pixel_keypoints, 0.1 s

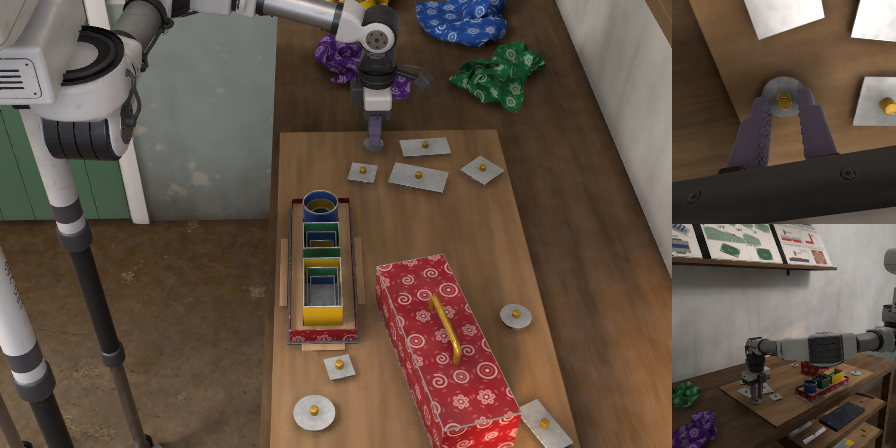R 71 -167 1616, -1 72 69, 3 69 -72, 23. Base. Camera 1037, 0 -72 -69

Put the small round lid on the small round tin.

R539289503536359503538380503 B500500500
